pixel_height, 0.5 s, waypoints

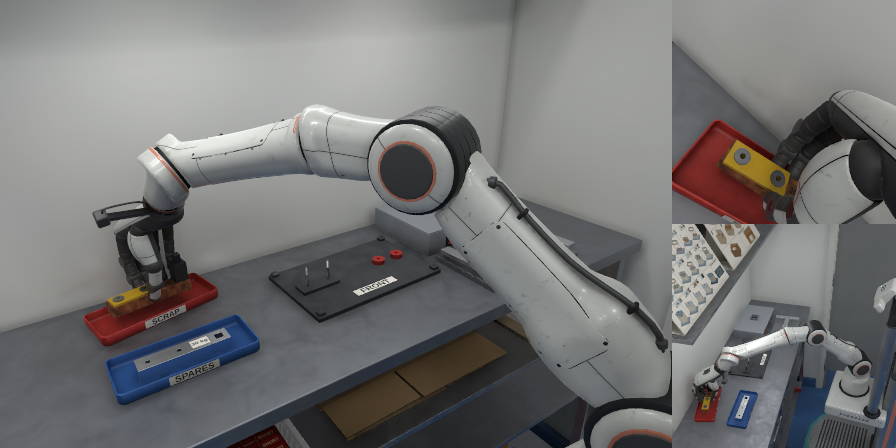R -367 475 809, -1 100 -1, -69 0 72, 26, tips 22 43 176, 30 91 178, 6 91 177, -18 89 172, -40 90 155. Base. Camera 531, -1 40 92, 100 3 0

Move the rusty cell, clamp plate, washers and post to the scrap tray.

R149292044500500500485t500527491i499483495m500493497r500497499 B500500500
